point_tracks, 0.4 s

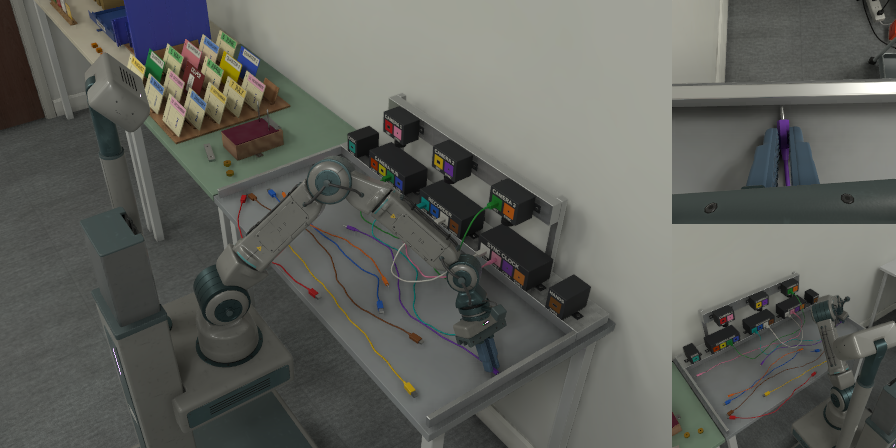R 347 314 1640, 31 93 21, -80 37 -47, 9. Base. Camera 1279, -2 -79 -62
0: (475.8, 314.9, 1.616)
1: (494.7, 360.5, 1.647)
2: (485.5, 366.4, 1.633)
base: (0.000, 0.000, 0.000)

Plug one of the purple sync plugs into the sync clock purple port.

0: (472.7, 301.2, 1.601)
1: (491.9, 346.8, 1.634)
2: (486.1, 351.4, 1.623)
